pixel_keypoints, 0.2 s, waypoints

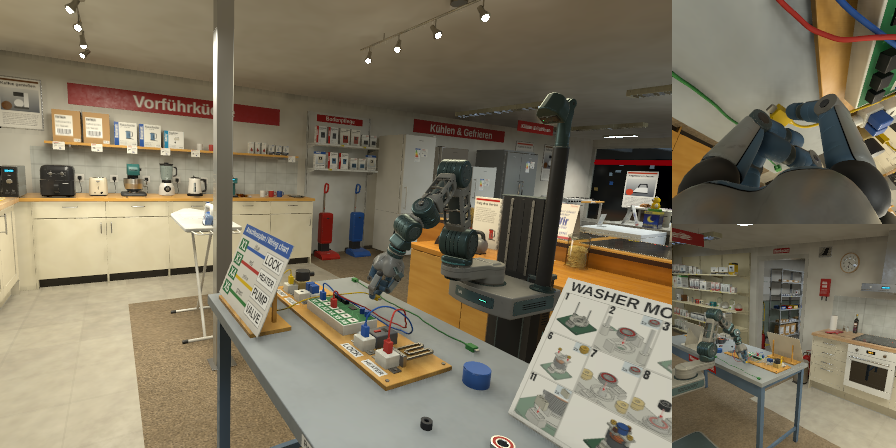R 134 239 1295, -36 87 33, -74 -49 47, 0, tips 0 21 129, 17 0 154, 0 -19 96, -16 0 155. Base. Camera 467, 5 -99 -15

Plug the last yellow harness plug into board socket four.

R558568468549617471546611474t500508492i481500489m500495502r519500489 B500500500
